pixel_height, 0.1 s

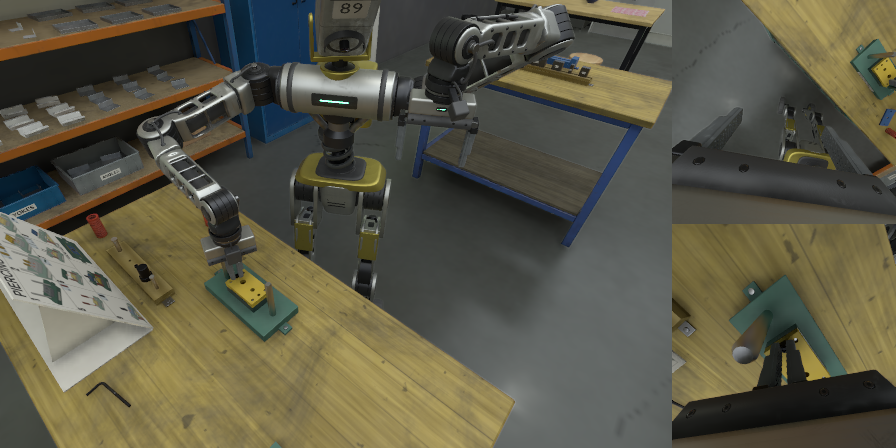R -234 703 598, 0 100 0, 89 0 45, 8. L 189 387 629, 0 100 0, -98 0 19, 110. Base. Camera 776, 1 67 74, 100 -1 0

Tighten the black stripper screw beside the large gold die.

R235272073499553499492 L429155390 B500500500
